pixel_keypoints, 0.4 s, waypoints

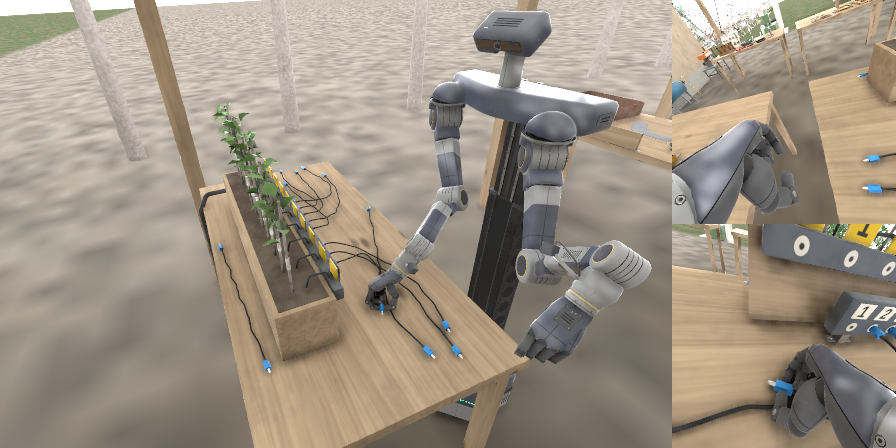R 142 275 1137, 1 98 18, -99 -1 12, 5, tips 18 31 106, 19 58 108, 6 43 73, -10 41 65, -22 39 59. L 388 252 743, -16 69 71, 73 -40 55, 16, tips 17 -25 107, 17 -68 107, 7 -44 74, -10 -40 66, -21 -39 59. Base. Camera 854, -5 -84 -55

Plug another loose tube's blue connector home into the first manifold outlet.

R545565490546620489541620489t501513494i502487493m500500495r500500496l502501495 L720636500689671502680689498t500500500i500500500m500500500r500500499l500500500 B500500500
